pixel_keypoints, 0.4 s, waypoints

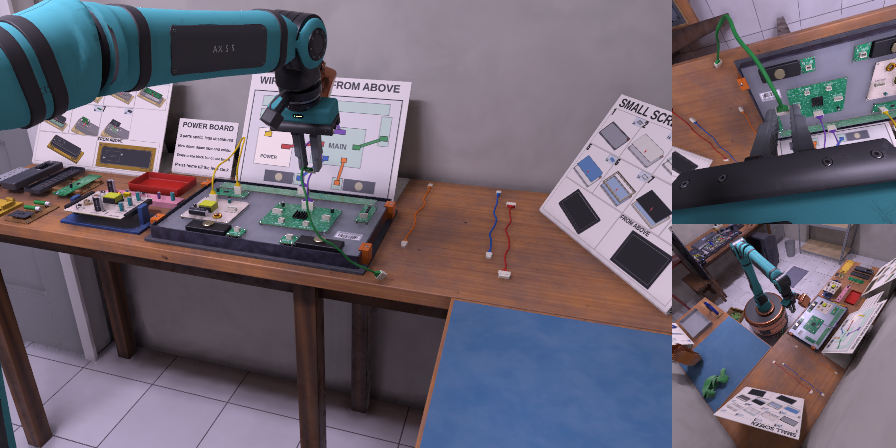R -46 -109 999, 8 77 63, -95 -12 28, 16. Base. Camera 1347, -1 -90 -44

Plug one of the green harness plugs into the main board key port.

R475370632479461594469459589 B500500500
